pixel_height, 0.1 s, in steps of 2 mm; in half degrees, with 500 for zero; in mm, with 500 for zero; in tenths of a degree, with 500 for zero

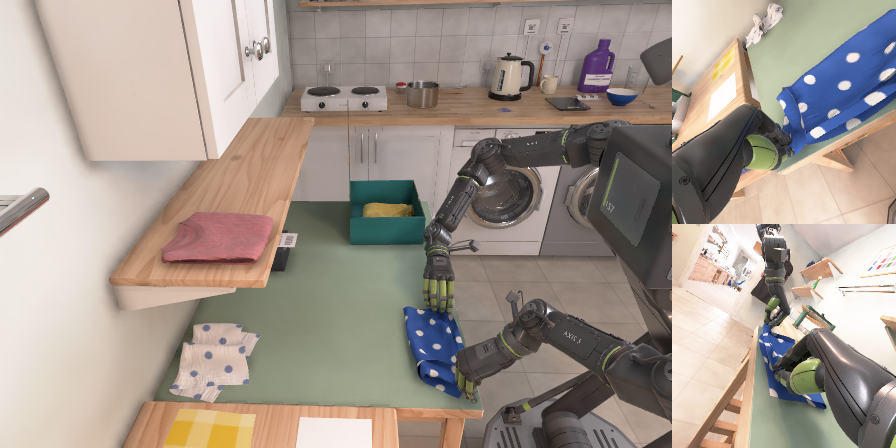R 262 781 880, -4 79 -61, -14 -61 -78, 0, tips 15 43 124, 23 53 126, 6 46 124, -13 47 122, -28 49 109. L 264 783 640, 1 100 -1, 100 -1 -4, 0, tips 16 -43 124, 22 -53 127, 6 -43 124, -12 -48 122, -28 -50 109. Base. Camera 1625, -1 51 86, 100 3 0

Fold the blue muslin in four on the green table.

R445307422t500493500i499506499m499515502r499515500l500513500 L470385421500500500508t499514500i499487499m499477503r499479501l498478501 B500500500
